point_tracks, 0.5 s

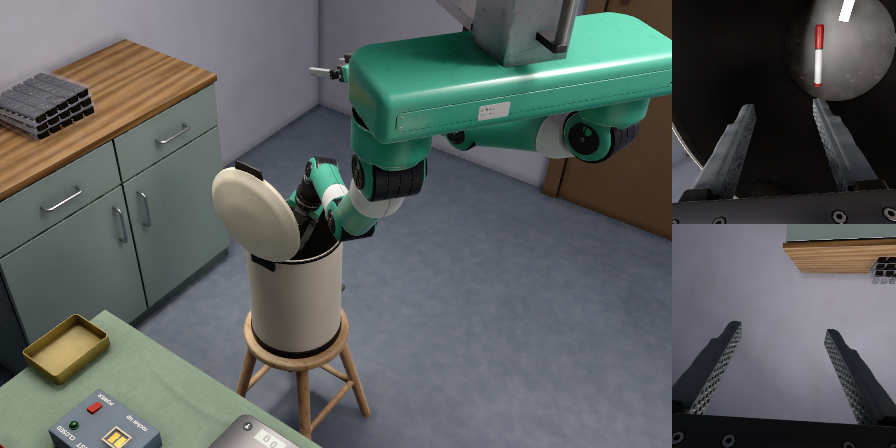R -19 -394 1826, -57 -24 79, -81 35 -47, 80. L -117 37 1828, -35 65 67, 87 49 -2, 55. Base. Camera 1945, 2 -78 -63
0: (355.8, 69.2, 1.731)
1: (343.5, 60.8, 1.849)
2: (311.1, 70.9, 1.802)
10: (303.8, 206.0, 1.747)
11: (301.3, 245.3, 1.827)
12: (275.4, 230.6, 1.828)
base: (0.000, 0.000, 0.000)

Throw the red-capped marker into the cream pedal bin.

0: (355.7, 69.1, 1.731)
1: (343.5, 60.7, 1.850)
2: (311.1, 70.8, 1.802)
10: (304.7, 159.2, 1.680)
11: (305.0, 205.5, 1.757)
12: (269.3, 184.4, 1.758)
